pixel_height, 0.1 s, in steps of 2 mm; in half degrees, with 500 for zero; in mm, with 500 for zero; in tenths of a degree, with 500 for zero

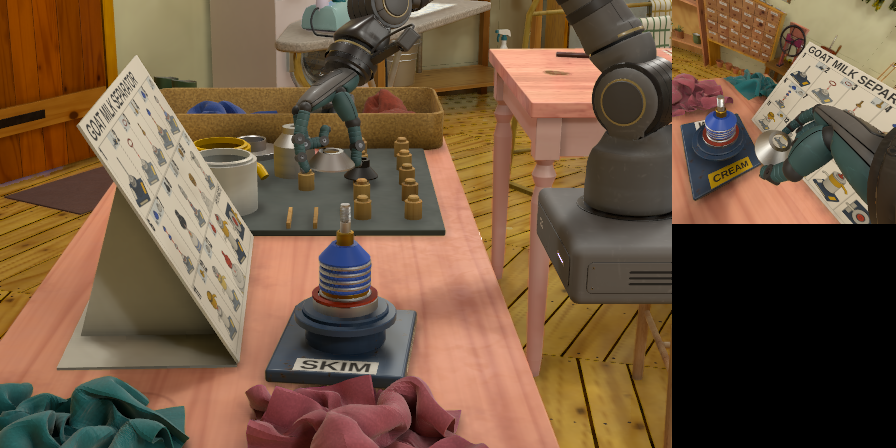R -8 337 1288, 16 92 -36, -91 0 -41, 35, tips 12 7 104, 13 72 105, 5 37 61. Base. Camera 1343, 0 31 95, 100 0 0

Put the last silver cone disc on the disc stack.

R337164510499502501498t500502500i500498500m500500500 B500500500
